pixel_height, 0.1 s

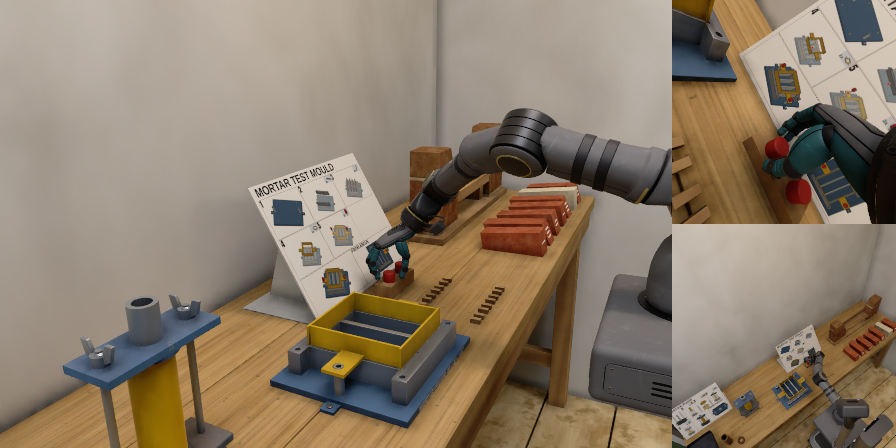R 97 461 1157, -1 100 0, -100 -1 10, 39, tips 13 13 104, 18 65 105, 4 65 105. Base. Camera 508, -1 29 96, 100 4 0

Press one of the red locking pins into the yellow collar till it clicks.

R389274046500500500501t500500500i500500500m500500500 B500500500
